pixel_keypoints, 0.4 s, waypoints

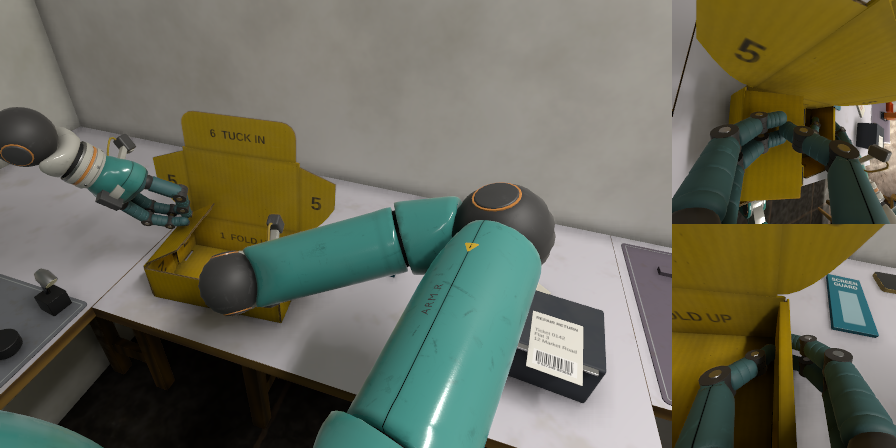R -61 72 725, 26 2 97, 97 1 -26, 3, tips 0 -15 143, 12 7 147, -12 4 143. L -243 -17 696, 61 38 70, 80 -34 -50, 0, tips 0 3 139, 12 -5 142, -12 -4 142. Base. Camera 537, 2 -78 -62

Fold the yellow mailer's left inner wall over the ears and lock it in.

R436582513460566510470567511t500520490i500479489m500488494 L287429494355484508338490513t500513506i500490504m500486505 B500500500
